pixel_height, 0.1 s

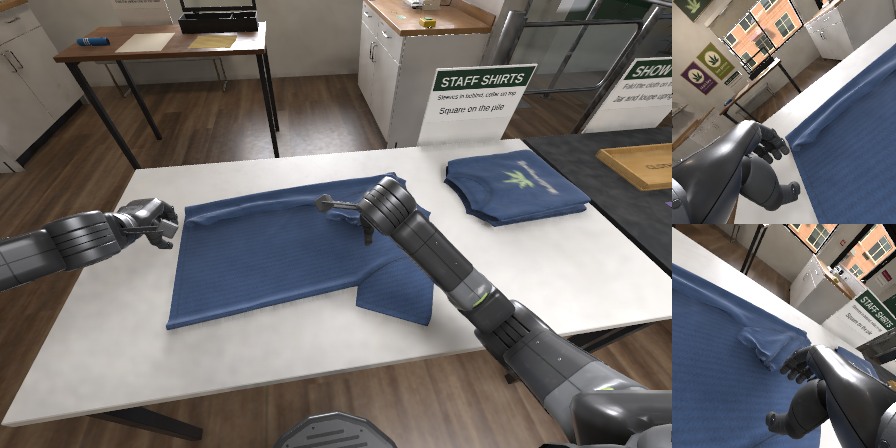R 79 492 428, 1 100 6, 12 -6 99, 56, tips 15 11 124, 21 82 125, 4 82 125, -12 83 122, -27 84 110. L -367 478 401, -4 97 25, 14 25 -96, 41, tips 15 -19 124, 21 -74 125, 4 -75 125, -13 -75 121, -28 -77 109. Base. Head -9 46. Camera 588, 1 74 67, 100 -1 0

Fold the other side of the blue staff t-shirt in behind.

R368229099501500500501t500500500i500500500m500500500r500500500l500500500 L167233113501500500501t500500500i500500499l500500500 B500500500 E499500
